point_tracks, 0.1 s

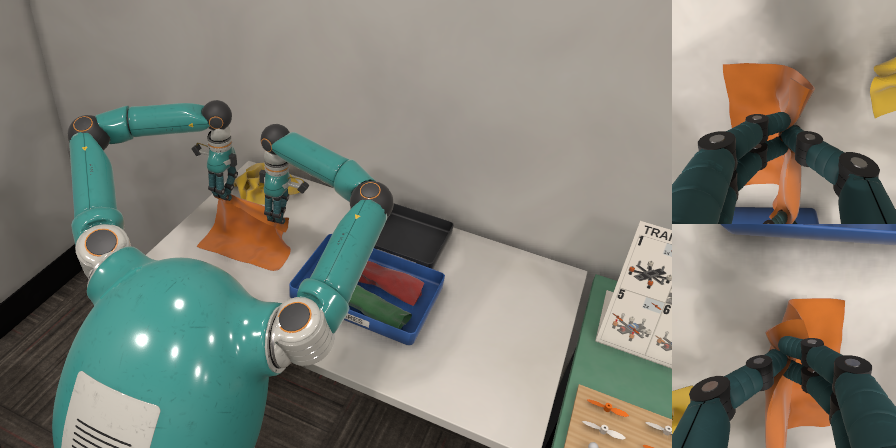R -148 -19 1664, -3 77 64, -34 59 -73, 0, tips 0 -6 145, 12 4 146, -12 4 147. L -289 -80 1691, -2 76 64, 45 -57 69, 0, tips 0 7 145, 12 -3 147, -12 -3 146. Base. Camera 1163, 5 -77 -64
0: (276.4, 177.9, 1.588)
1: (279.4, 213.5, 1.672)
2: (276.2, 218.0, 1.657)
3: (0.000, -0.006, 0.145)
4: (0.012, 0.004, 0.146)
5: (-0.012, 0.004, 0.147)
10: (220.3, 154.4, 1.614)
11: (226.8, 190.5, 1.698)
12: (222.5, 194.6, 1.684)
13: (0.000, 0.007, 0.145)
14: (0.012, -0.003, 0.147)
15: (-0.012, -0.003, 0.146)
base: (0.000, 0.000, 0.000)

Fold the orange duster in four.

0: (279.3, 178.9, 1.602)
1: (281.7, 214.2, 1.686)
2: (278.5, 218.7, 1.671)
3: (0.000, 0.020, 0.129)
4: (0.012, -0.016, 0.135)
5: (-0.012, -0.019, 0.134)
10: (222.8, 155.8, 1.629)
11: (229.2, 191.8, 1.713)
12: (224.9, 195.8, 1.699)
13: (0.000, -0.019, 0.130)
14: (0.012, 0.018, 0.135)
15: (-0.012, 0.015, 0.136)
